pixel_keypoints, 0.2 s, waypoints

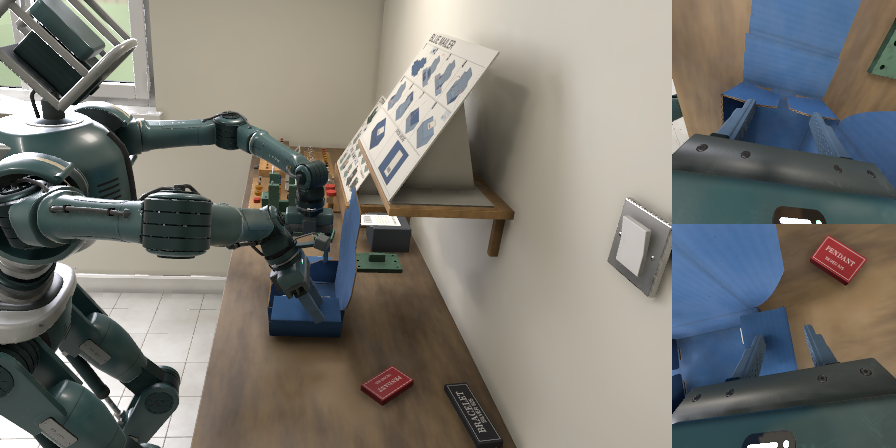R -38 169 1096, 46 81 38, 5 40 -91, 55. L -69 78 1332, -6 92 39, 100 4 7, 76. Base. Camera 1487, 7 -91 -40

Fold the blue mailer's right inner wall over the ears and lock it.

R450554525479609518480633530 L472483503491551504449549502 B500500500
